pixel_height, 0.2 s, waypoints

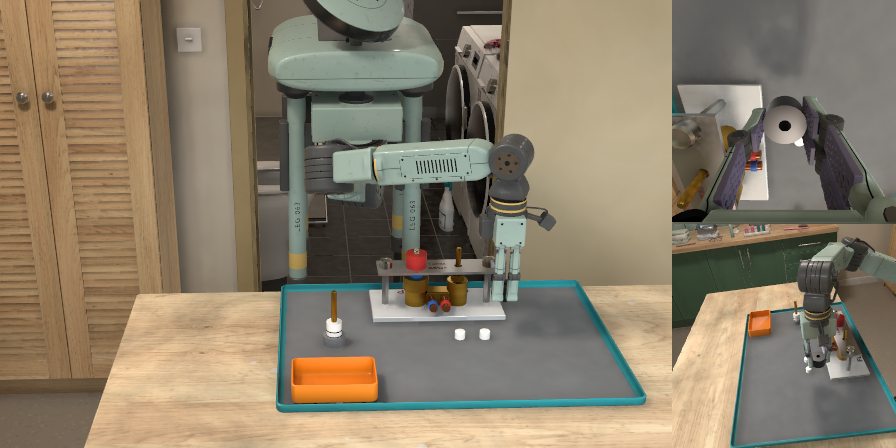R 299 784 1598, 0 100 1, 3 1 -100, 37. Base. Camera 879, 0 38 92, 100 0 0

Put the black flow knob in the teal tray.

R510308058499500500464
